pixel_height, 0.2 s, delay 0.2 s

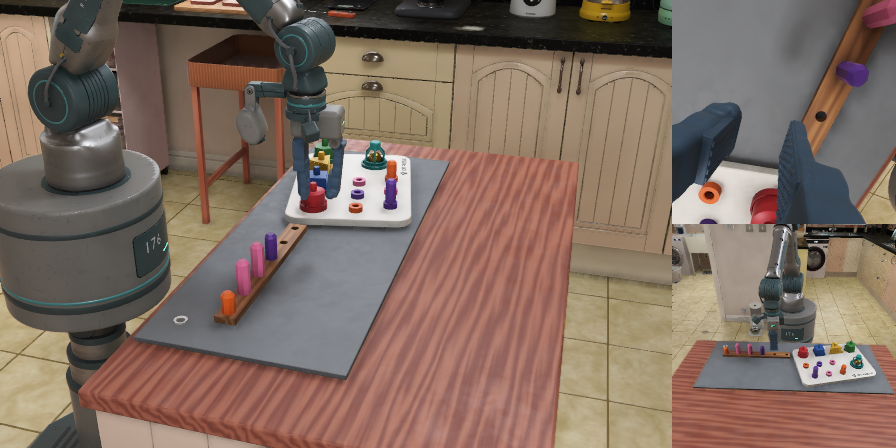R -49 543 1239, 0 100 1, -98 0 19, 32. Base. Camera 669, 0 44 90, 100 0 0

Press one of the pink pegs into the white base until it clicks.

R265213116499507500500 B500500500
